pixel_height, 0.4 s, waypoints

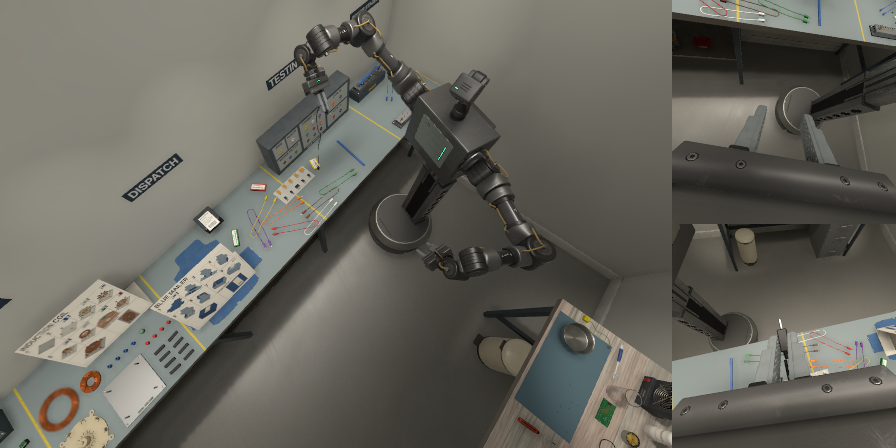R -64 873 871, 33 75 -58, -68 -23 -69, 11. L 368 1102 299, -27 75 60, 83 -13 54, 44. Base. Camera 1512, -2 94 35, 100 2 0

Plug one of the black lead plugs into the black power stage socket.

R324107640500500500489 L423247411500500500500 B500500360
